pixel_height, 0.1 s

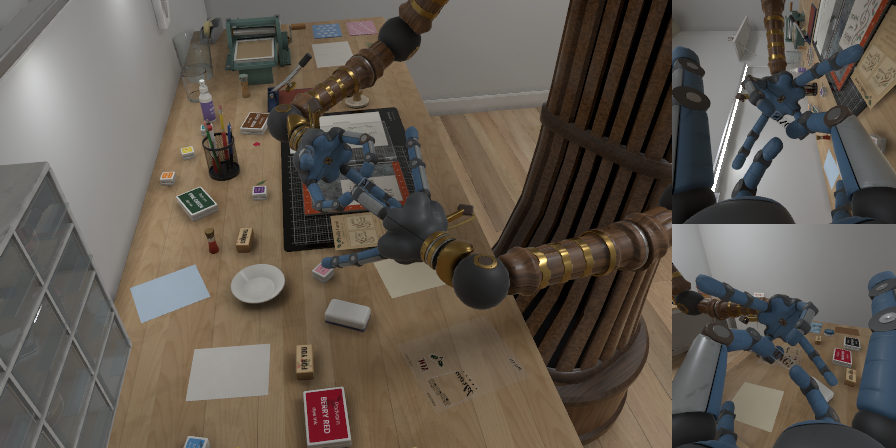R 15 599 818, 54 3 -84, -60 72 -35, 36, tips 0 -31 163, 136 0 165, 0 25 162, -137 0 165. L 27 599 794, -56 3 82, 59 72 37, 14, tips 0 17 163, 137 0 165, 0 -16 163, -141 0 161. Base. Camera 809, -3 64 77, 100 5 0

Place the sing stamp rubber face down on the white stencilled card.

R355180204515509499497t500501499i500500500m500498499r500500500 L374199213488497495512t500505500i506500495m500494500r497500497 B500500500
